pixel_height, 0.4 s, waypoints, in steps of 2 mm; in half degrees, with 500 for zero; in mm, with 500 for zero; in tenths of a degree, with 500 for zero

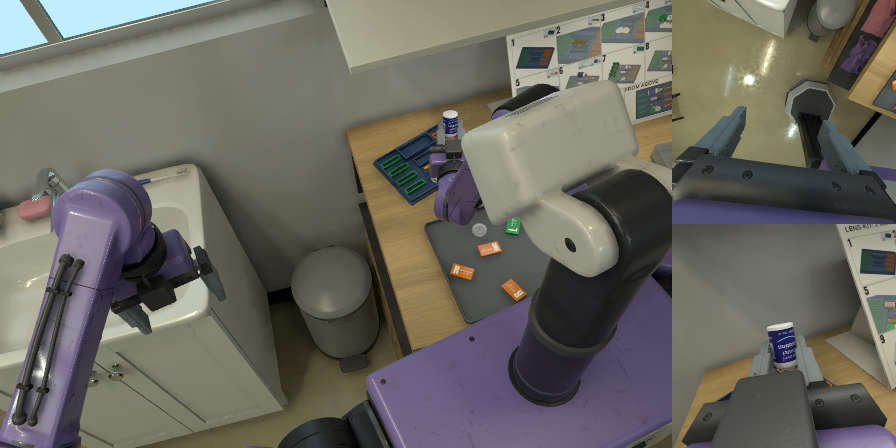R 126 899 851, 6 3 100, 100 0 -6, 31. L -295 623 321, 0 100 0, 92 0 40, 94. Base. Camera 1827, -12 82 56, 99 14 0

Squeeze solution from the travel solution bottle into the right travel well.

R449127464500500500470 L180304602 B500500500
